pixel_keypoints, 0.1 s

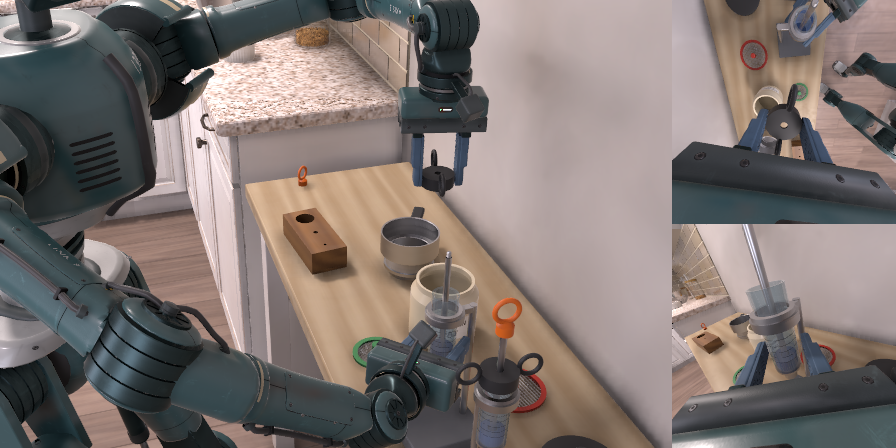R 142 155 1088, 48 -32 82, 88 24 -42, 46. L 139 -66 1113, 0 86 51, -100 2 -3, 44. Base. Camera 847, 0 -86 -51

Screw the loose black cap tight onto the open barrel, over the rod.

R568736500582661500628683500 L611303447583432451626432448 B500500500
